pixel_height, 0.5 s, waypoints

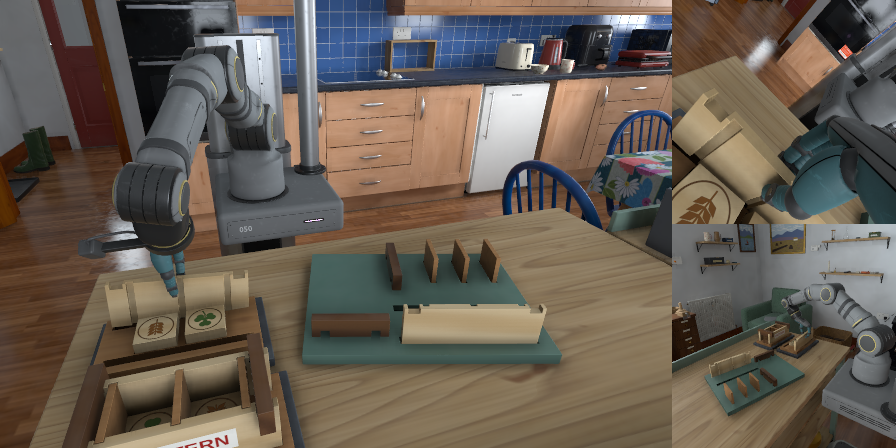R -245 357 506, -3 100 -2, -26 1 96, 7, tips 13 29 104, 17 49 105, 4 50 105. Base. Camera 444, 0 45 89, 100 0 0

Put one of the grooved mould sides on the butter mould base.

R170293076509500492493t501511496i500492497m500495498 B500500500
